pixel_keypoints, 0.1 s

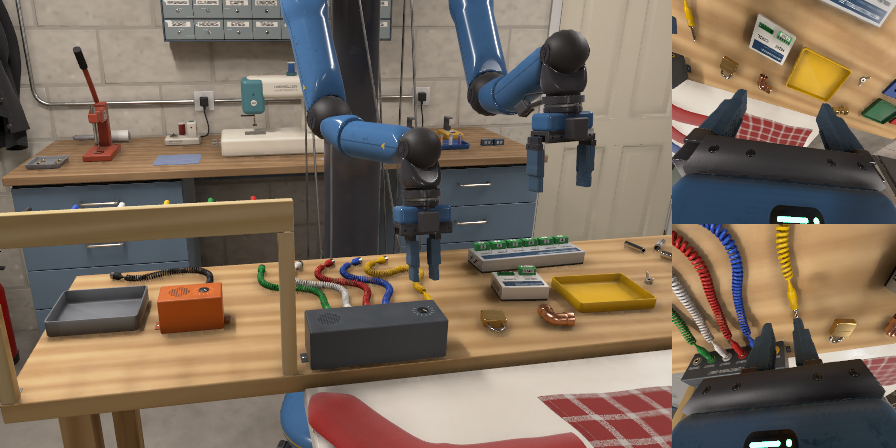R 158 89 1023, 5 99 9, 98 -6 17, 26. L 401 -75 1016, 5 98 21, 94 -11 31, 94. Base. Camera 498, 0 -94 -34

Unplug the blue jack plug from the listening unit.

R567478473558583467583580467 L724335499
